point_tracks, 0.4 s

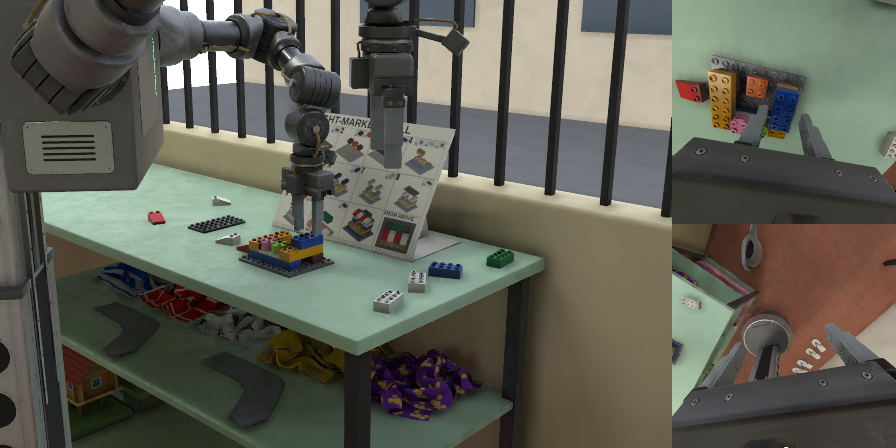R 62 -94 1046, 0 96 27, 9 27 -96, 110. L -58 5 1711, 0 96 27, 70 19 -69, 44. Base. Camera 560, 0 -96 -27
0: (385.9, 50.9, 1.013)
1: (377.0, 138.9, 1.108)
2: (392.4, 158.2, 0.983)
10: (306.3, 168.5, 1.678)
11: (317.5, 228.7, 1.689)
12: (296.5, 222.6, 1.733)
base: (0.000, 0.000, 0.000)

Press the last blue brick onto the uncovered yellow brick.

0: (385.7, 50.9, 1.012)
1: (376.9, 138.9, 1.108)
2: (392.3, 158.2, 0.983)
10: (335.4, 147.6, 1.654)
11: (343.5, 209.4, 1.659)
12: (328.0, 202.6, 1.713)
